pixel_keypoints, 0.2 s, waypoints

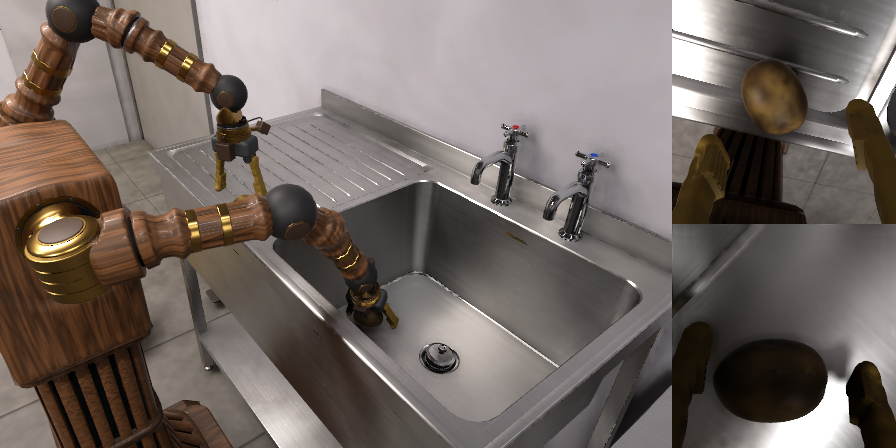R 88 224 1245, 17 55 82, 91 22 -34, 100. L -207 -77 1102, 1 84 54, 92 21 -33, 88. Camera 889, 0 -84 -54

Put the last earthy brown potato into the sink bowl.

R529602500 L399378513
